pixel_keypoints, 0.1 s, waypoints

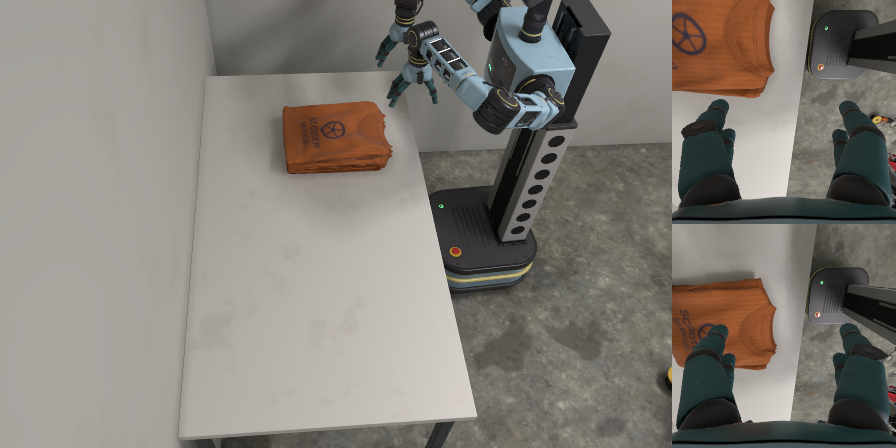R 204 -530 1951, -3 61 79, 99 -9 10, 112, tips 18 -66 131, 19 66 131, -19 66 131, -19 -67 131. L 230 -380 1837, -3 61 79, 99 -9 10, 112, tips 18 66 131, 19 -66 131, -19 -66 131, -19 66 131. Base. Camera 1492, 3 -61 -79

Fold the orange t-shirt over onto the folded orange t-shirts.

done
